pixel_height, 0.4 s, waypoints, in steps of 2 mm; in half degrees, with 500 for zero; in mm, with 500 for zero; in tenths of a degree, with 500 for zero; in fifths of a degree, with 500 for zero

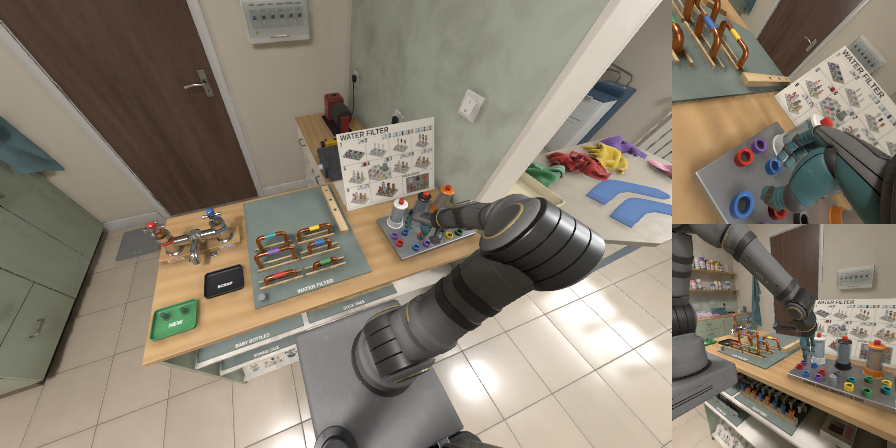R 267 610 457, 1 100 1, -52 0 86, 35, tips 13 15 104, 18 63 105, 3 63 105. Base. Head -19 51. Camera 1546, 0 78 63, 100 0 0

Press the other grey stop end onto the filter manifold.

R364238474499460501499t500500500i500500500m500500500 B500500500
